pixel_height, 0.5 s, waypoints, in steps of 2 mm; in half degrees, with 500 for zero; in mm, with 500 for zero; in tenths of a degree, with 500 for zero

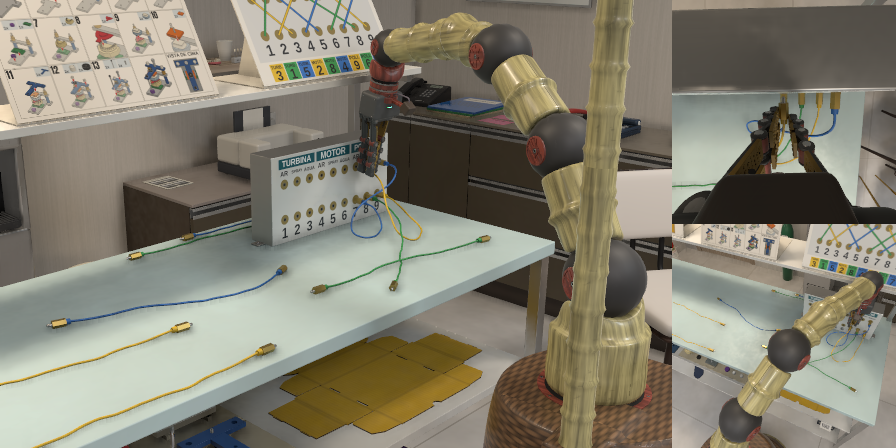R 81 501 2016, -14 98 12, 68 0 73, 13. Base. Camera 1467, 0 30 95, 100 0 0

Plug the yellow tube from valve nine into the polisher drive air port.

R366161486500501500487 B500500500
